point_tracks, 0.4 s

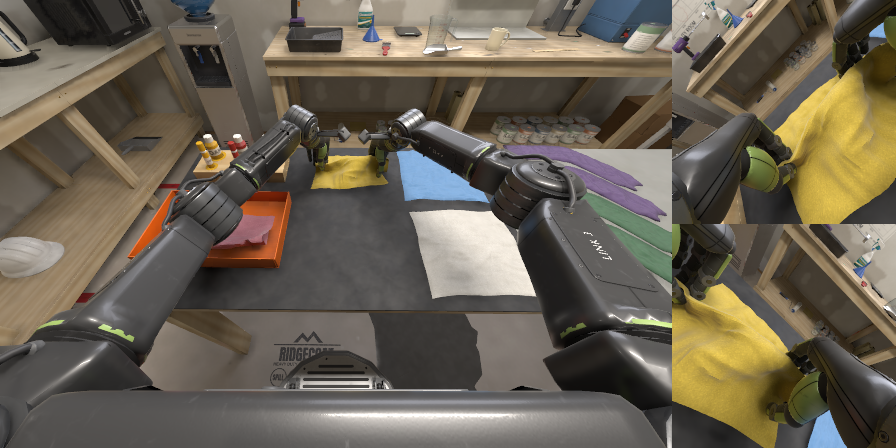R 132 -190 746, -3 61 79, -19 -78 59, 52, tips 15 14 125, 21 81 126, 4 80 125, -13 81 122, -28 83 109. L -43 -197 739, 1 60 80, -22 78 -58, 0, tips 16 -34 123, 22 -46 124, 5 -45 124, -12 -47 122, -28 -49 109. Base. Head 0 52. Camera 494, 0 -61 -79
0: (381.6, 132.6, 0.651)
1: (378.0, 173.1, 0.725)
2: (371.6, 159.4, 0.768)
3: (0.015, 0.014, 0.125)
4: (0.021, 0.081, 0.126)
5: (0.004, 0.080, 0.125)
6: (-0.013, 0.081, 0.122)
7: (-0.028, 0.083, 0.109)
10: (319.7, 129.5, 0.643)
11: (321.3, 165.3, 0.734)
12: (322.8, 161.5, 0.745)
13: (0.016, -0.034, 0.123)
14: (0.022, -0.046, 0.124)
15: (0.005, -0.045, 0.124)
16: (-0.012, -0.047, 0.122)
17: (-0.028, -0.049, 0.109)
base: (0.000, 0.000, 0.000)
head: (0.000, 0.909)

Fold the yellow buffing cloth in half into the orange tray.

0: (382.2, 129.4, 0.645)
1: (378.5, 170.6, 0.719)
2: (372.0, 156.9, 0.762)
3: (0.015, 0.013, 0.125)
6: (-0.013, 0.081, 0.121)
13: (0.017, -0.051, 0.118)
14: (0.020, -0.037, 0.120)
15: (0.004, -0.042, 0.123)
16: (-0.013, -0.048, 0.122)
head: (0.002, 0.909)
